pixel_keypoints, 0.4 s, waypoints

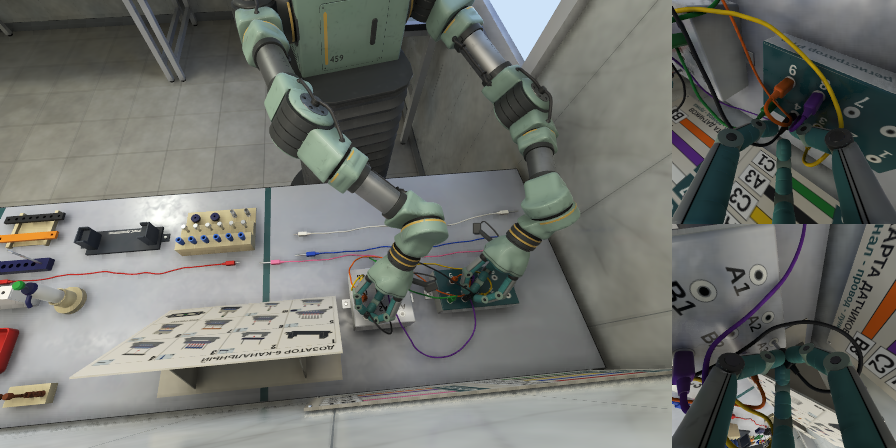R 72 193 656, -36 80 48, -47 29 -84, 4, tips 0 -7 142, 11 4 143, -11 4 143. L 319 155 691, -39 78 49, 51 -27 82, 15, tips 0 15 147, 14 -8 147, -13 -8 147. Base. Camera 777, 0 -45 -89

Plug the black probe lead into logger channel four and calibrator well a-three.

R555572506534625510529636502t500512492i476488484m524488484 L671543500636596491635601509t500490500i492505500m508505500 B500500500
